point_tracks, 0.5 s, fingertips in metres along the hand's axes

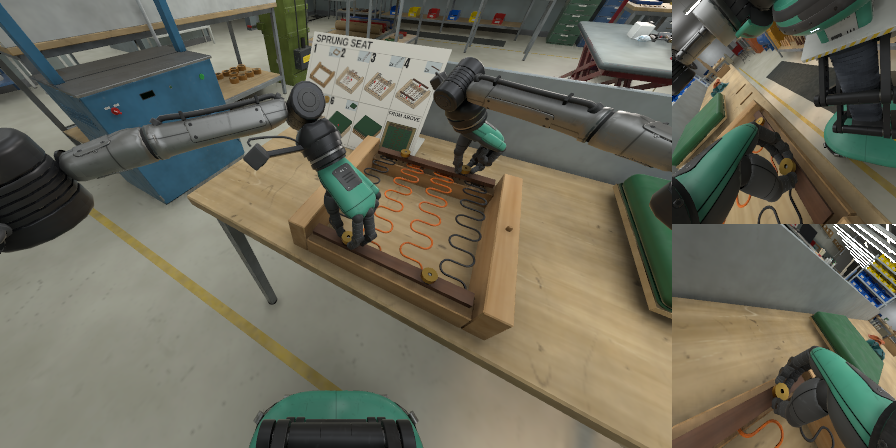R 319 -140 551, 4 64 77, 99 -13 6, 17, tips 14 30 124, 23 62 125, 6 63 125, -10 43 56, -22 42 51. L 22 22 416, 3 67 74, -71 -51 48, 17, tips 17 -31 124, 24 -63 125, 6 -64 125, -10 -43 56, -22 -42 51. Base. Head 0 38. Camera 416, 0 -64 -77
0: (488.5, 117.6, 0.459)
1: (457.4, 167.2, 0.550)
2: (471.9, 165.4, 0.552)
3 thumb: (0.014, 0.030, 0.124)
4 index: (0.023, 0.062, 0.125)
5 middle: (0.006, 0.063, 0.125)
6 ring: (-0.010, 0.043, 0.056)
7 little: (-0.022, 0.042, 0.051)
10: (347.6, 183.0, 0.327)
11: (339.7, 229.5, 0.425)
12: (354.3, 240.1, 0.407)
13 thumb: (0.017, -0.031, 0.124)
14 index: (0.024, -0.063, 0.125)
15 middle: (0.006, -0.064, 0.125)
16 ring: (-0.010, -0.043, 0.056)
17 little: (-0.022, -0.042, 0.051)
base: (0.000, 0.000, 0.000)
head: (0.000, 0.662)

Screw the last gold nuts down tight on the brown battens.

0: (489.9, 118.1, 0.458)
1: (459.4, 170.0, 0.543)
2: (470.8, 163.0, 0.559)
3 thumb: (0.014, 0.026, 0.124)
4 index: (0.024, 0.067, 0.125)
5 middle: (0.006, 0.068, 0.124)
6 ring: (-0.011, 0.042, 0.056)
7 little: (-0.021, 0.041, 0.051)
10: (348.0, 184.7, 0.325)
11: (335.5, 232.6, 0.421)
12: (358.9, 237.7, 0.412)
13 thumb: (0.017, -0.027, 0.125)
14 index: (0.024, -0.068, 0.125)
15 middle: (0.007, -0.067, 0.126)
17 little: (-0.021, -0.041, 0.052)
